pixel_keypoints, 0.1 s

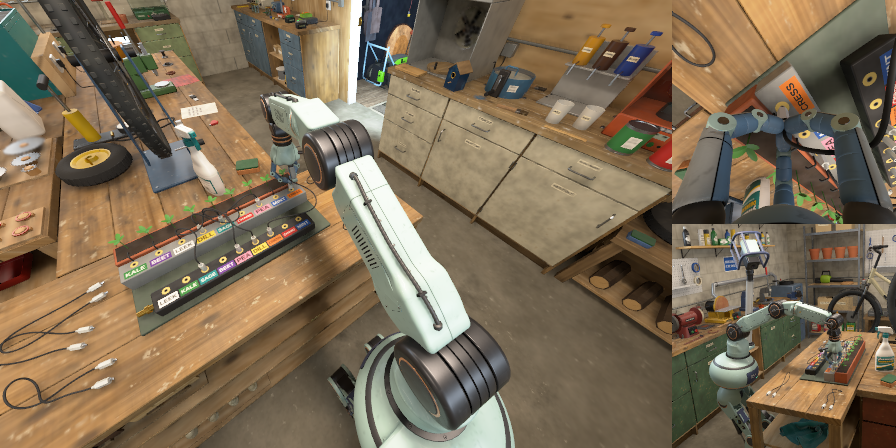R -167 -150 804, -1 70 72, -46 63 -62, 2, tips 0 -9 131, 8 5 131, -8 4 132. Base. Camera 1510, 0 -63 -78

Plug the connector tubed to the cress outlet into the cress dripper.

R449394511455438506452441514t500507495i490495493m510494492 B500500500
